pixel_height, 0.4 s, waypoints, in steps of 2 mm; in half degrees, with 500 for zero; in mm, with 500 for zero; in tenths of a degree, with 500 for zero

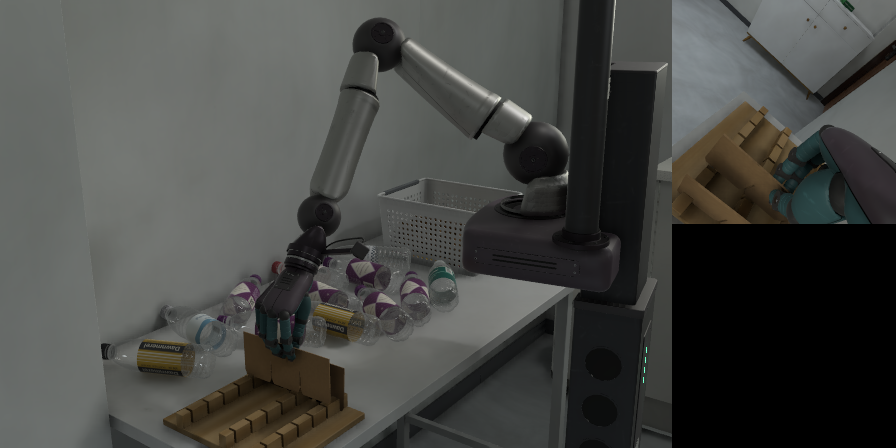R -89 589 1217, -1 100 -2, -54 -2 -84, 0, tips 15 38 124, 21 53 125, 4 52 124, -13 49 122, -28 50 110. Base. Camera 1453, -1 29 96, 100 2 0

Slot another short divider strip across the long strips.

R288303474500500500500t500507498i500496499m500498500r500499500l500500500 B499500500
